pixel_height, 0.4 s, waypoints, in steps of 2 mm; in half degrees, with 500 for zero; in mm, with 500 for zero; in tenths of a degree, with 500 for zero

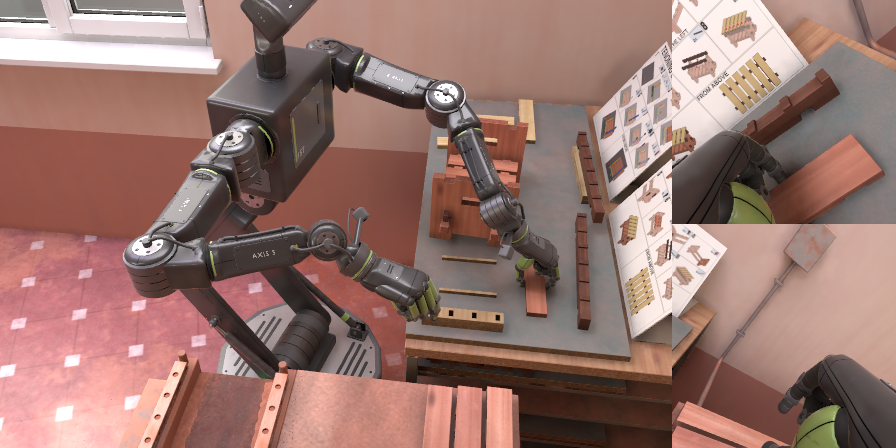R 110 932 831, 32 94 -11, 88 -34 -32, 17, tips 15 25 125, 15 69 126, 7 44 75, -10 40 66, -22 39 59. L 408 1159 1118, 0 100 1, -99 0 17, 25, tips 15 -19 124, 15 -74 125, 6 -44 73, -10 -40 65, -21 -39 59. Base. Camera 1972, -3 65 76, 100 4 0

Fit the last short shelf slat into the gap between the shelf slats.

R420314520500500500499t500500500i499500500m500500500r500500500l500500500 L535280410500500500484t500487498i501513498m500500496r500500496l501500497 B500500500
